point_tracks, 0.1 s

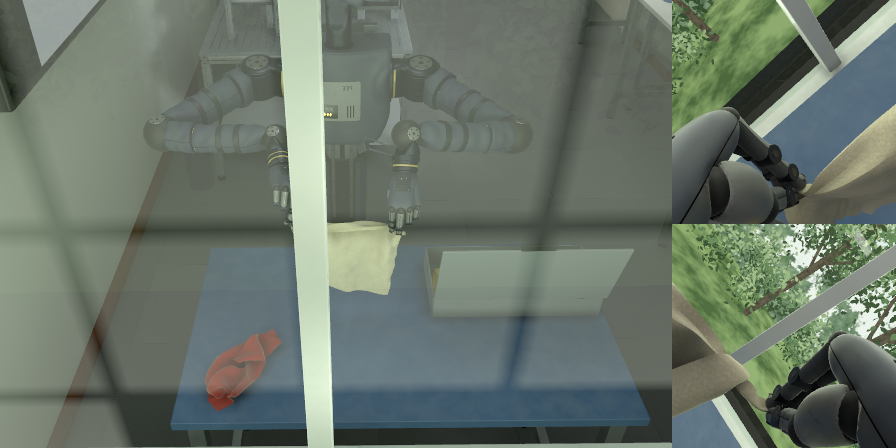R -105 -5 1602, -6 99 9, 40 11 -91, 0, tips 16 42 125, 21 51 126, 5 40 122, -10 43 56, -22 42 51. L 142 10 1610, 2 79 61, 10 -61 79, 0, tips 12 -40 125, 24 -46 124, 6 -51 126, -10 -43 56, -22 -41 51. Base. Camera 1272, -2 -80 -60
0: (293.5, 170.1, 1.592)
1: (289.0, 220.3, 1.611)
2: (292.0, 221.2, 1.593)
3: (0.016, 0.042, 0.125)
4: (0.021, 0.051, 0.126)
5: (0.005, 0.040, 0.122)
6: (-0.010, 0.043, 0.056)
7: (-0.022, 0.042, 0.051)
10: (396.7, 185.5, 1.537)
11: (394.9, 224.7, 1.618)
12: (394.6, 229.8, 1.602)
13: (0.012, -0.040, 0.125)
14: (0.024, -0.046, 0.124)
15: (0.006, -0.051, 0.126)
16: (-0.010, -0.043, 0.056)
17: (-0.022, -0.041, 0.051)
base: (0.000, 0.000, 0.000)

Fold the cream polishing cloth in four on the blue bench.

0: (294.0, 170.9, 1.610)
1: (288.0, 221.1, 1.610)
2: (292.3, 221.0, 1.594)
3: (0.019, 0.071, 0.111)
4: (0.019, 0.034, 0.119)
5: (0.004, 0.034, 0.117)
7: (-0.021, 0.041, 0.051)
10: (396.7, 185.5, 1.537)
11: (395.1, 224.7, 1.618)
12: (394.8, 229.8, 1.602)
13: (0.019, -0.071, 0.110)
14: (0.019, -0.034, 0.118)
15: (0.005, -0.037, 0.117)
17: (-0.021, -0.041, 0.052)
